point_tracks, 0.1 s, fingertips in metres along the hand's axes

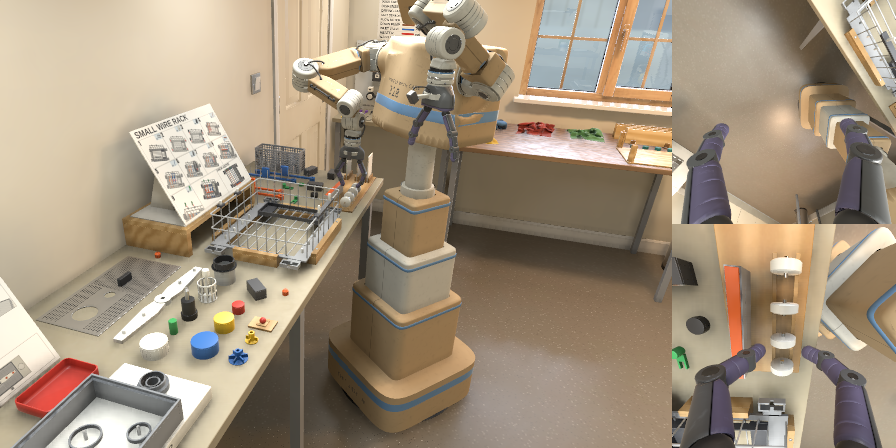R 54 -152 1811, -3 90 43, 95 16 -25, 42, tips 0 -30 146, 0 29 147. L 229 -182 1160, -3 90 43, -54 -38 75, 126, tips 0 75 146, 0 -74 147. Base. Camera 725, 3 -90 -43
0: (350.9, 151.2, 1.759)
1: (341.4, 181.1, 1.818)
2: (357.5, 183.4, 1.803)
3 thumb: (0.000, -0.030, 0.146)
4 index: (0.000, 0.029, 0.147)
10: (437.3, 95.5, 1.107)
11: (411.1, 138.8, 1.215)
12: (453.1, 155.0, 1.104)
13 thumb: (0.000, 0.075, 0.146)
14 index: (0.000, -0.074, 0.147)
base: (0.000, 0.000, 0.000)

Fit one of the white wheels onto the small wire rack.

0: (350.6, 151.5, 1.757)
1: (341.1, 181.5, 1.817)
2: (357.2, 183.8, 1.801)
4 index: (0.000, 0.030, 0.147)
10: (437.3, 95.5, 1.107)
11: (411.1, 138.8, 1.215)
12: (453.1, 155.0, 1.105)
